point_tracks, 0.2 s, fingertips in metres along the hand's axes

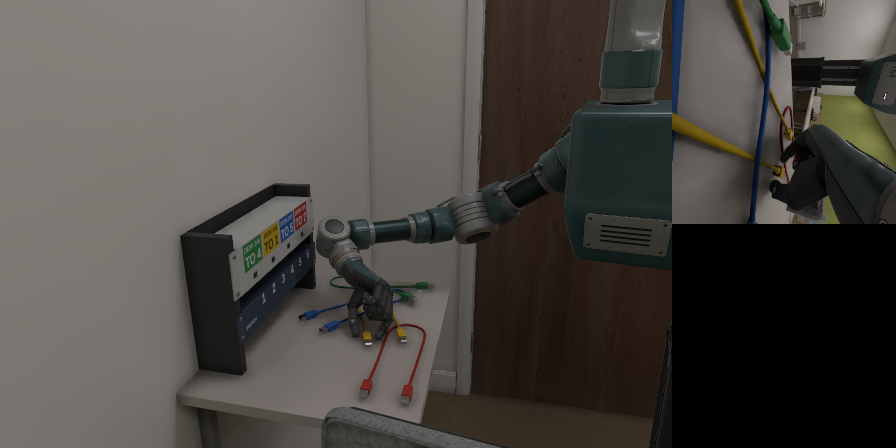R 61 205 980, -18 85 -50, 96 4 -28, 16, tips 15 25 124, 15 68 126, 6 43 74, -10 40 66, -21 39 60. Base. Camera 503, -4 -95 -30
0: (375.8, 274.3, 1.040)
1: (357.6, 329.7, 0.985)
2: (376.1, 331.6, 0.975)
3 thumb: (0.015, 0.025, 0.124)
4 index: (0.015, 0.068, 0.126)
5 middle: (0.006, 0.043, 0.074)
6 ring: (-0.010, 0.040, 0.066)
7 little: (-0.021, 0.039, 0.060)
base: (0.000, 0.000, 0.000)

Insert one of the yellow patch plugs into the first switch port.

0: (375.8, 274.2, 1.040)
1: (359.5, 329.7, 0.984)
2: (374.2, 331.2, 0.976)
3 thumb: (0.015, 0.029, 0.124)
4 index: (0.015, 0.062, 0.126)
5 middle: (0.006, 0.044, 0.075)
6 ring: (-0.010, 0.041, 0.066)
